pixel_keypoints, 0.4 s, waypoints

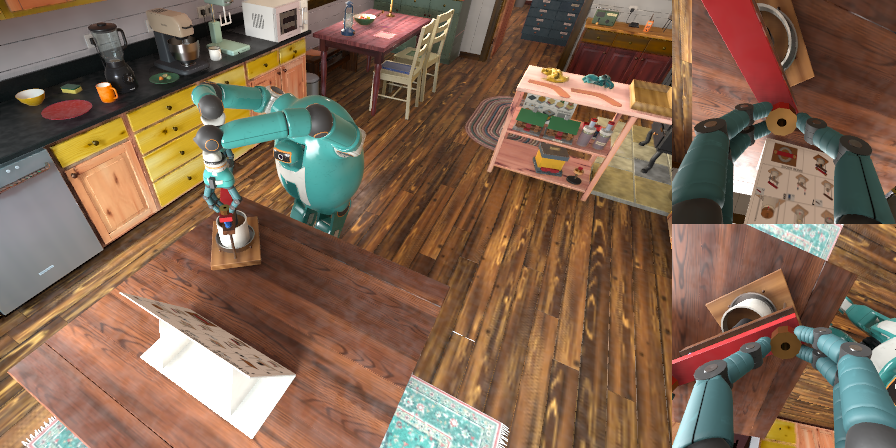R -380 -175 1251, -3 74 67, 13 -66 74, 22, tips 0 -20 145, 12 18 146, -12 19 146. L -338 -51 1119, -4 74 67, 97 20 -16, 22, tips 0 20 145, 12 -20 146, -12 -20 146. Base. Camera 1898, 3 -74 -67

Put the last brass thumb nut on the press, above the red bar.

R382377502388427507390420498t500531484i500474487m500473488 L382428503394477504385474502t500470485i500525489m500527488
